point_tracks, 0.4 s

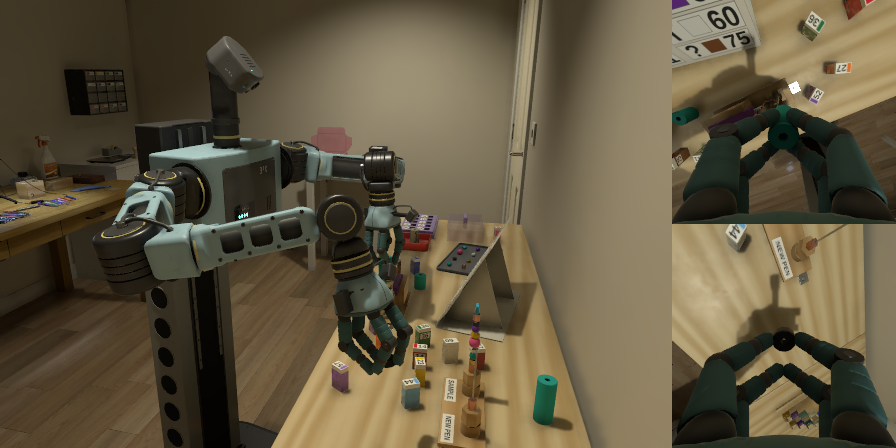R 66 201 736, 28 96 7, 74 -17 -65, 18, tips 19 -17 130, 19 17 131, -19 6 127, -19 -7 127. L 115 84 1183, 7 97 22, -64 22 -73, 5, tips 19 10 130, 19 -12 130, -19 -11 130, -19 10 130. Base. Camera 575, -1 -96 -28
0: (357.2, 282.7, 0.728)
1: (369.5, 360.4, 0.749)
2: (390.4, 360.6, 0.724)
3: (0.019, -0.017, 0.130)
4: (0.019, 0.017, 0.131)
5: (-0.019, 0.006, 0.127)
6: (-0.019, -0.007, 0.127)
10: (381.5, 208.8, 1.156)
11: (380.9, 260.1, 1.174)
12: (387.0, 257.2, 1.192)
13: (0.019, 0.010, 0.130)
14: (0.019, -0.012, 0.130)
15: (-0.019, -0.011, 0.130)
16: (-0.019, 0.010, 0.130)
base: (0.000, 0.000, 0.000)

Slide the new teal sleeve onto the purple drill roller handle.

0: (357.3, 283.0, 0.728)
1: (373.4, 360.8, 0.744)
2: (386.4, 360.9, 0.728)
3: (0.019, -0.006, 0.127)
4: (0.019, 0.001, 0.125)
5: (-0.019, 0.000, 0.124)
6: (-0.019, -0.002, 0.125)
10: (382.4, 210.3, 1.170)
11: (381.9, 260.5, 1.192)
12: (386.3, 258.1, 1.207)
13: (0.019, 0.006, 0.129)
14: (0.019, -0.005, 0.127)
15: (-0.019, -0.004, 0.128)
16: (-0.019, 0.004, 0.128)
